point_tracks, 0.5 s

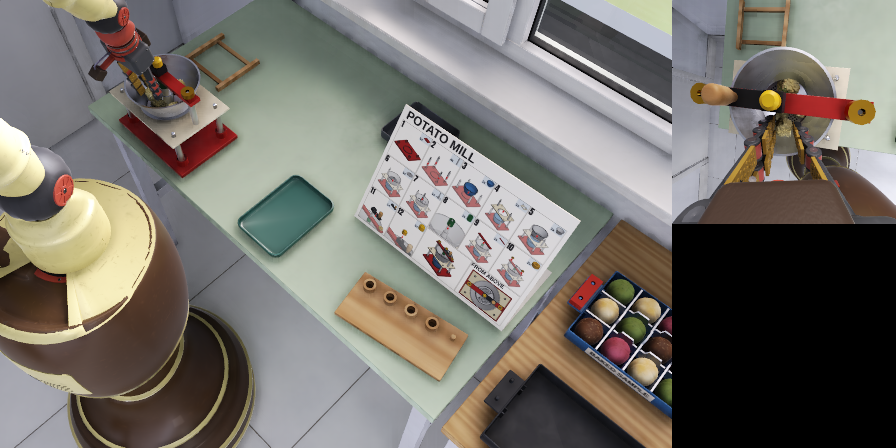R -422 -308 1438, 2 31 95, 81 55 -20, 28. Base. Camera 1254, 0 -53 -85
0: (131.5, 57.4, 1.324)
1: (140.8, 81.8, 1.443)
2: (156.7, 92.5, 1.433)
base: (0.000, 0.000, 0.000)

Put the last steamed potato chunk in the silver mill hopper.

0: (132.9, 58.9, 1.330)
1: (142.7, 83.6, 1.448)
2: (157.1, 93.2, 1.440)
